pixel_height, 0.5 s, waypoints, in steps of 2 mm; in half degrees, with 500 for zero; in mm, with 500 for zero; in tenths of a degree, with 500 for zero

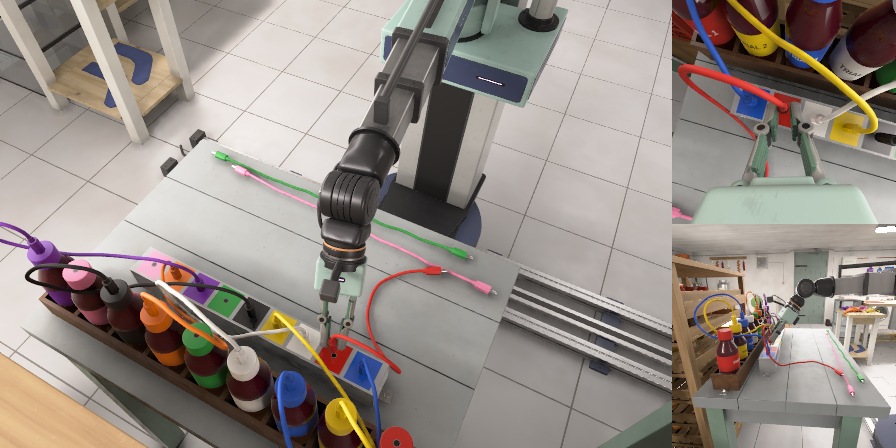R -8 754 345, -11 81 -58, -98 0 18, 15. Base. Camera 1666, -1 80 60, 100 1 0

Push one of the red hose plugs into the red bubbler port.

R334338450500500499485 B500500500
